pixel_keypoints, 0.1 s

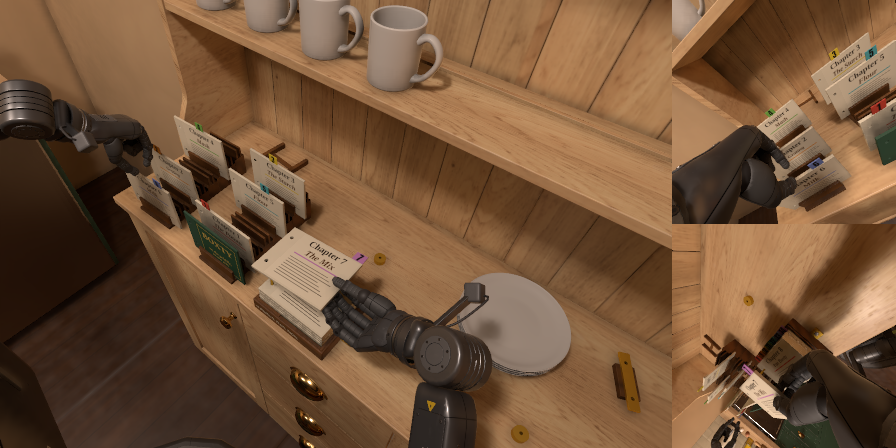R 6 99 670, -74 -56 37, 2 54 84, 1, tips 16 40 124, 21 56 125, 4 54 125, -13 52 121, -28 53 109. L -389 -117 839, 2 60 80, -59 65 -47, 5, tips 15 -32 124, 15 -61 125, 6 -43 74, -10 -40 66, -21 -39 59. Base. Camera 726, 3 -65 -76

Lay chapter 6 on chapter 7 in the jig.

R563665500503588503503594497t500514494i499492497m500498498r500499500l500501500 L276339507298414508306407505t500500500i500500500m500500500l500500500 B500500500
